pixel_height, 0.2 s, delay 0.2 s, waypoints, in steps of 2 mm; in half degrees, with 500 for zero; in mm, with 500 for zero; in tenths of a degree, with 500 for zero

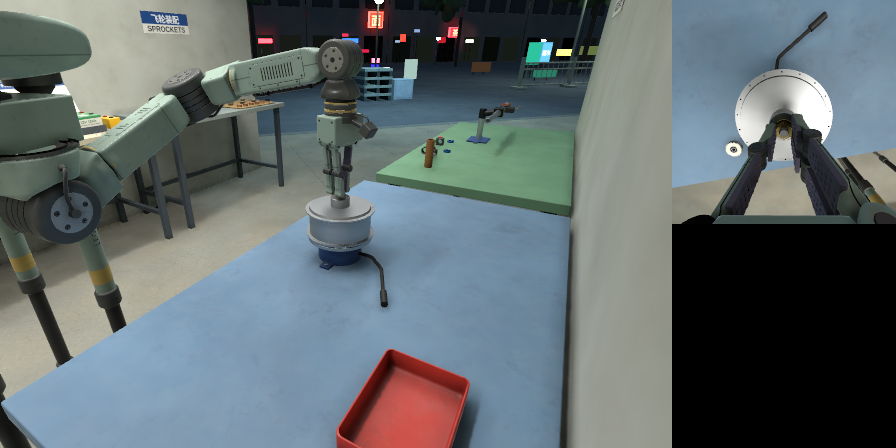R 8 262 745, 0 100 0, -69 0 -73, 18. Base. Camera 1234, 0 43 90, 100 0 0

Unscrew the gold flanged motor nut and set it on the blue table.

R339185486500442500482
